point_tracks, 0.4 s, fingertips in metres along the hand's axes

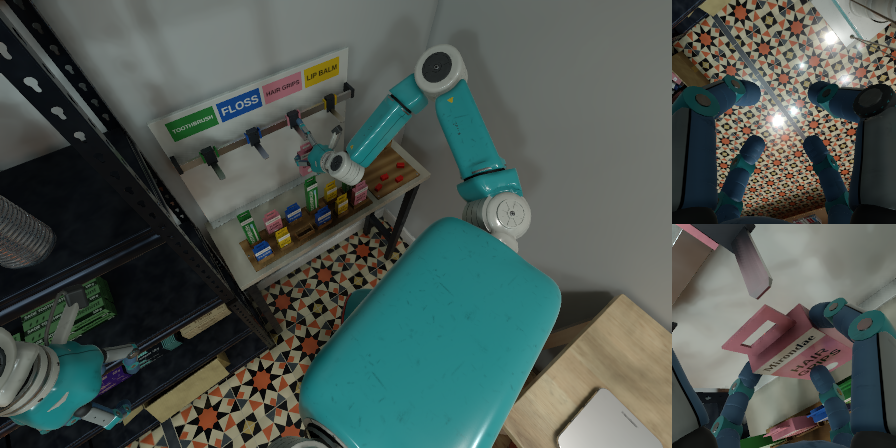R -85 -215 943, -52 -36 77, 27 79 55, 126, tips 0 -102 102, 32 0 124, 0 39 123, -32 0 124. L -295 212 403, -2 51 86, 66 -63 40, 48, tips 0 31 123, 30 0 124, 0 -30 124, -30 0 124. Base. Camera 976, 1 -52 -86
0: (326.8, 160.2, 0.850)
1: (298.9, 129.2, 0.903)
2: (314.5, 173.3, 0.983)
3 thumb: (0.000, -0.102, 0.102)
4 index: (0.032, 0.000, 0.124)
5 middle: (0.000, 0.039, 0.123)
6 ring: (-0.032, 0.000, 0.124)
10: (32.0, 379.0, 0.300)
11: (131.5, 365.3, 0.417)
12: (81.7, 409.4, 0.390)
13 thumb: (0.000, 0.031, 0.123)
14 index: (0.030, 0.000, 0.124)
15 middle: (0.000, -0.030, 0.124)
16 ring: (-0.030, 0.000, 0.124)
base: (0.000, 0.000, 0.000)

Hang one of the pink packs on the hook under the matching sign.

0: (332.1, 157.3, 0.852)
1: (304.0, 126.6, 0.905)
2: (319.2, 170.7, 0.986)
3 thumb: (0.000, -0.103, 0.103)
4 index: (0.018, 0.000, 0.120)
6 ring: (-0.018, 0.000, 0.120)
10: (31.8, 379.2, 0.300)
11: (131.4, 365.4, 0.417)
12: (81.4, 409.6, 0.390)
14 index: (0.031, 0.000, 0.124)
15 middle: (0.000, -0.031, 0.124)
16 ring: (-0.031, 0.000, 0.124)
